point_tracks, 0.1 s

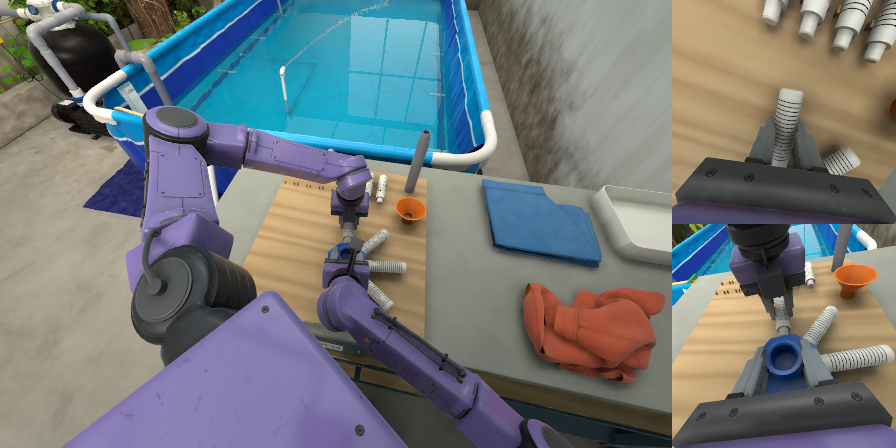R 27 75 673, 6 -34 94, 100 6 -4, 46. L 37 -2 784, 1 52 85, 100 6 -5, 26. Base. Head 47 53. Camera 677, 0 -61 -80
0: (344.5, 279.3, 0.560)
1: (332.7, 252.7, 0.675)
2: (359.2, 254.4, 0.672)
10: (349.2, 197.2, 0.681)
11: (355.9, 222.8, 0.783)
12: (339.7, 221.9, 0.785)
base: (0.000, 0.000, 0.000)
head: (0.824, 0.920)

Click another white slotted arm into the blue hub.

0: (344.2, 279.5, 0.559)
1: (334.7, 252.9, 0.673)
2: (357.1, 254.4, 0.671)
10: (349.1, 198.3, 0.682)
11: (351.2, 223.5, 0.784)
12: (344.2, 223.0, 0.785)
head: (0.823, 0.919)
